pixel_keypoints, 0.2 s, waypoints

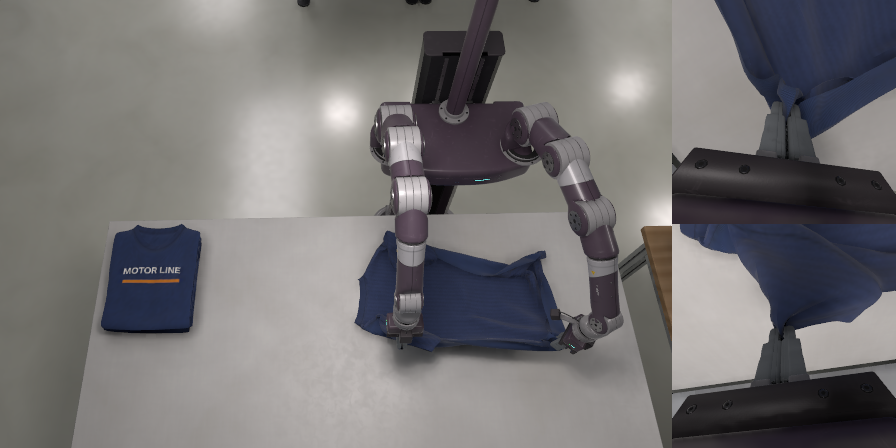R 184 331 1577, 1 64 77, 100 -2 0, 4. L 638 343 1620, -20 45 87, 60 -65 47, 7. Base. Camera 1732, -1 -43 -90

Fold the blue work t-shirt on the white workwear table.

R570648499563681498568681498 L743660502720676500718683502 B500500500
